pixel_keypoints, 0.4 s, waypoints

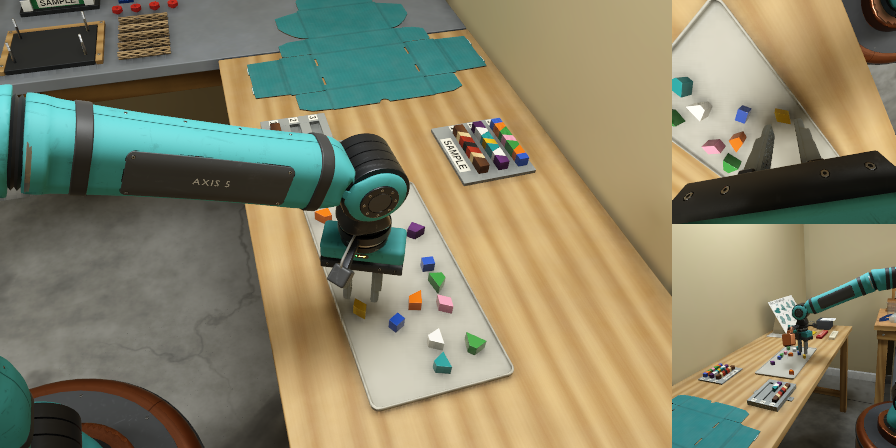R 37 98 885, 0 69 73, -99 -11 11, 29. Camera 758, 0 -69 -73

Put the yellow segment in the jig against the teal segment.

R526532521
